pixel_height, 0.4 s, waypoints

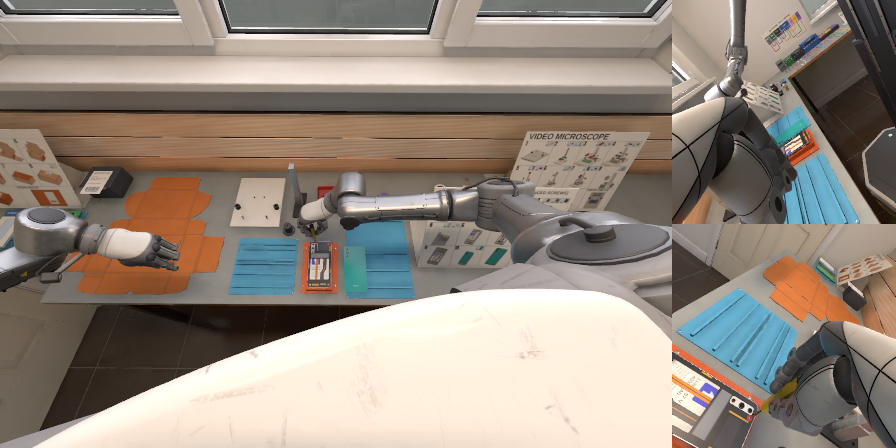R -72 719 383, -2 100 -1, -100 -2 0, 4, tips 17 41 133, 25 61 134, 7 62 134, -11 37 72. L -408 593 217, 30 95 0, -95 30 0, 0, tips 23 -48 87, 19 -50 134, 6 -47 80, -11 -44 71. Base. Head -18 60. Camera 833, 0 87 50, 100 0 0

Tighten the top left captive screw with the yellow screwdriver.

R313232111501592499496t504520492i499492497m499490496r500500500 L172266240t500500500i499499500m500500500r500500500 B500500500 E501500
